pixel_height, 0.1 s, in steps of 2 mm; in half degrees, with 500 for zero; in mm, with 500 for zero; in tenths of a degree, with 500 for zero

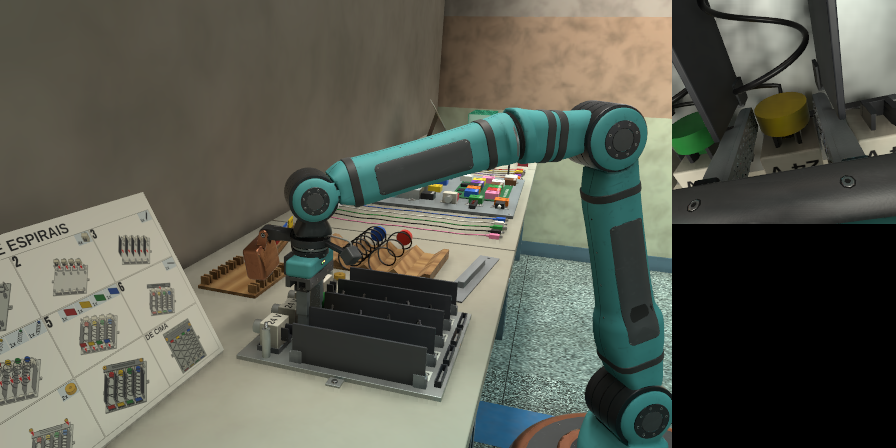R -36 457 994, 0 100 0, -35 0 -94, 47. Base. Camera 1348, 1 27 96, 100 -2 0

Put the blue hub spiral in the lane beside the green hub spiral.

R309303457500500500506 B500500500
